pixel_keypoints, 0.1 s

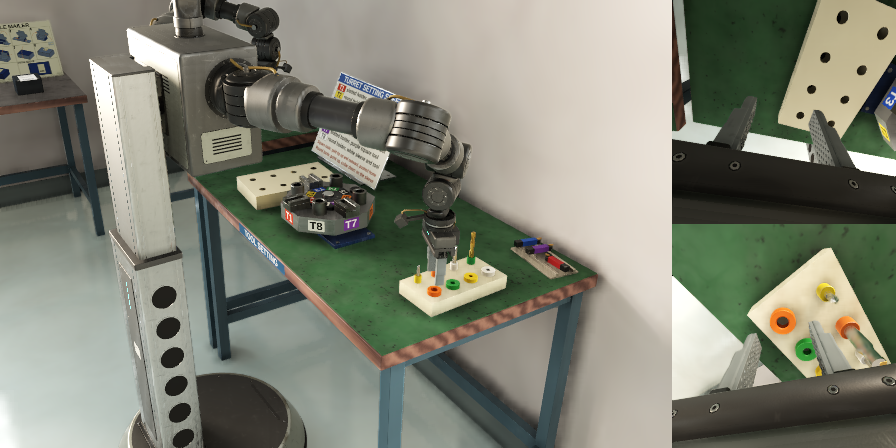R 229 113 1559, 0 89 45, -14 -45 88, 53. L -217 -357 2185, 0 90 44, 52 38 -77, 58. Base. Camera 889, 0 -89 -45

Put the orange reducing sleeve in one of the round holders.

R601503501602585501594560501 L430279500438338500427329500 B500500500
